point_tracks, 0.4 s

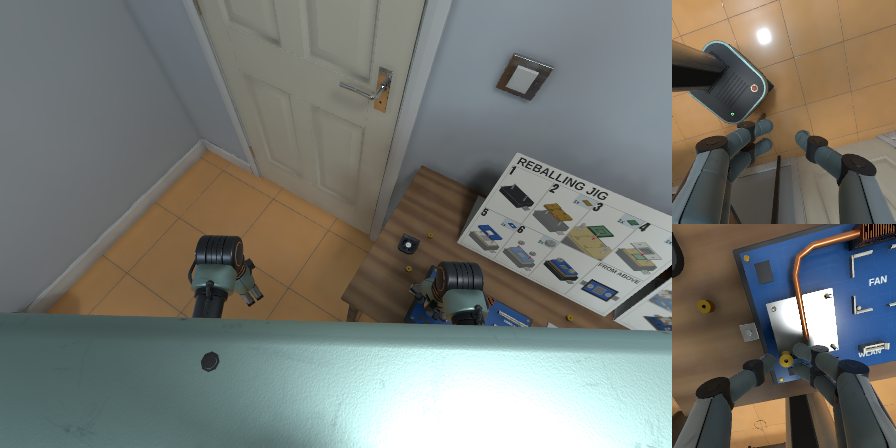R 236 209 813, 0 44 90, 74 60 -29, 19, tips 0 -18 145, 12 18 147, -12 17 147. L -224 164 798, -3 46 89, -62 -70 35, 24, tips 0 21 145, 12 -20 147, -12 -20 146. Base. Camera 872, 0 -44 -90
0: (439.8, 292.5, 0.705)
1: (419.8, 298.4, 0.819)
2: (432.2, 308.5, 0.807)
3: (0.000, -0.018, 0.145)
4: (0.012, 0.018, 0.147)
5: (-0.012, 0.017, 0.147)
10: (235.0, 272.1, 0.692)
11: (242.6, 280.9, 0.806)
12: (251.6, 294.1, 0.790)
13: (0.000, 0.021, 0.145)
14: (0.012, -0.020, 0.147)
15: (-0.012, -0.020, 0.146)
base: (0.000, 0.000, 0.000)

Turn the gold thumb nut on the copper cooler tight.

0: (439.7, 293.3, 0.704)
1: (418.8, 305.6, 0.810)
2: (432.8, 302.6, 0.813)
3: (0.000, -0.018, 0.146)
4: (0.012, 0.017, 0.147)
5: (-0.012, 0.018, 0.147)
10: (235.0, 272.3, 0.692)
11: (242.6, 280.9, 0.805)
12: (251.6, 294.2, 0.790)
15: (-0.012, -0.020, 0.147)
